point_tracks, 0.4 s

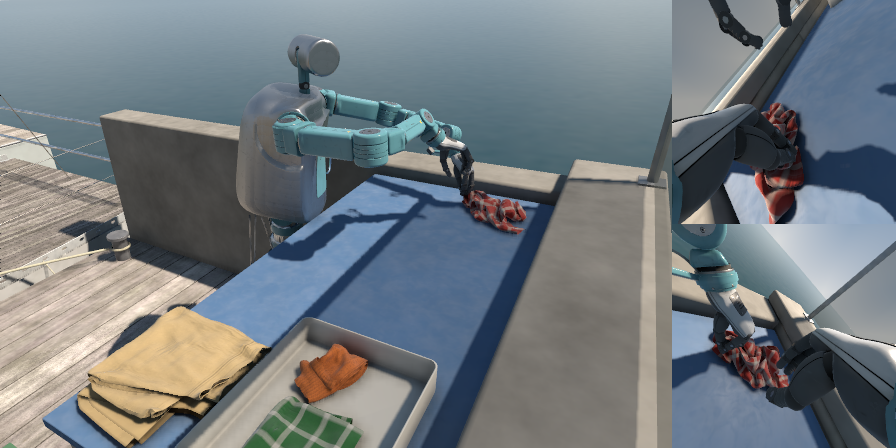R 397 -173 1576, 20 87 45, 97 -24 4, 32, tips 15 23 124, 22 70 125, 4 70 125. L 462 -117 1732, 7 93 35, -39 -30 87, 0, tips 14 -43 124, 21 -49 125, 4 -47 125. Base. Camera 752, -3 -89 -46
0: (451.9, 136.0, 1.522)
1: (447.7, 172.4, 1.574)
2: (462.7, 168.7, 1.577)
3: (0.015, 0.023, 0.124)
4: (0.022, 0.070, 0.125)
5: (0.004, 0.070, 0.125)
10: (462.8, 158.5, 1.689)
11: (460.4, 190.2, 1.740)
12: (463.8, 191.5, 1.723)
13: (0.014, -0.043, 0.124)
14: (0.021, -0.049, 0.125)
15: (0.004, -0.047, 0.125)
base: (0.000, 0.000, 0.000)

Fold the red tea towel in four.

0: (451.8, 135.8, 1.522)
1: (447.7, 172.3, 1.574)
2: (462.6, 168.5, 1.576)
10: (463.0, 154.4, 1.680)
11: (460.3, 186.3, 1.733)
12: (463.9, 187.6, 1.716)
13: (0.020, -0.079, 0.104)
14: (0.019, -0.025, 0.113)
15: (0.006, -0.034, 0.118)
